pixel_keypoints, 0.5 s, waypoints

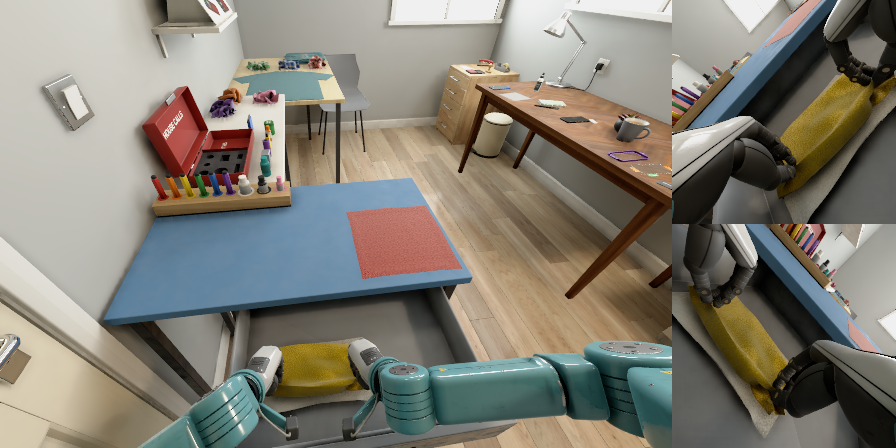R 52 316 583, 1 74 67, -31 -64 71, 0, tips 17 41 122, 22 56 124, 4 54 124. L -126 325 573, 0 74 67, -4 67 -74, 0, tips 15 -43 123, 22 -55 125, 4 -54 124. Base. Head -8 42. Camera 1391, 0 -74 -67

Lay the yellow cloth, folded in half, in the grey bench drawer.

R528695492t500512495i499489496m500497499 L428703498t502485494i498513495m500502499 B500500500 E499500
